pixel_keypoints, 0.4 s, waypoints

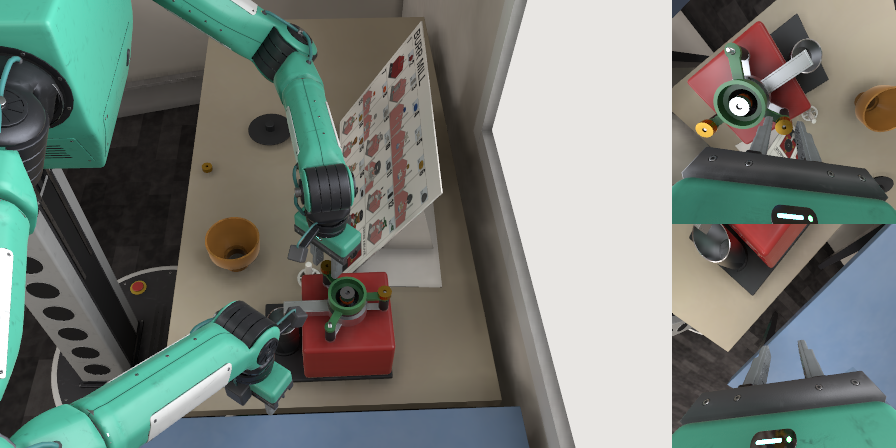R -121 274 1005, 0 61 79, 83 44 -34, 41. L -16 73 1149, -1 61 79, -76 -52 39, 33. Base. Camera 1887, 0 -61 -79

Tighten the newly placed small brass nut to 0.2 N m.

R415707499407741499438772500 L490498500483554495498564506 B500500500
